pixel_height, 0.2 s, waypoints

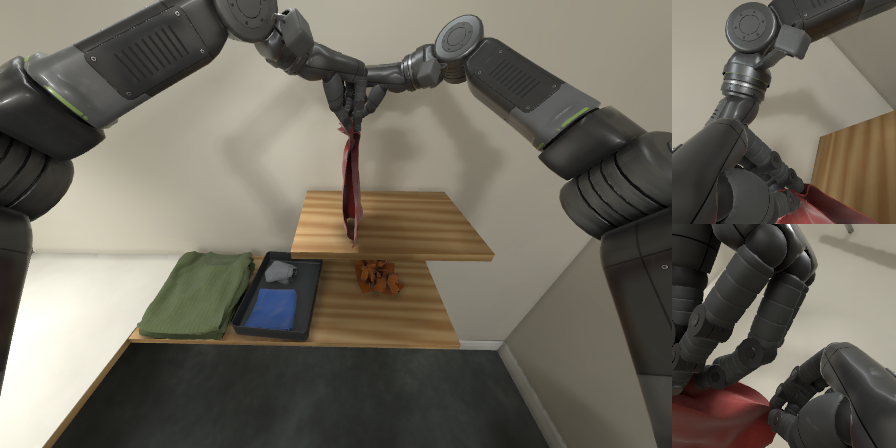R 32 100 544, -41 85 33, -80 -51 31, 0, tips 17 45 123, 21 58 126, 4 53 125, -13 49 121, -28 51 109. L 31 90 443, 24 92 30, -83 35 -43, 0, tips 14 -40 125, 24 -50 125, 4 -51 126, -12 -47 122, -27 -49 110. Base. Head 0 35. Camera 707, 0 58 81, 100 0 0

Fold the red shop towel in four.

R333112619504504503500t500515493i499487495m500496498r500500500l500501500 L332116629501499501500t504477491i496513495m500507497l500500500 B500501500
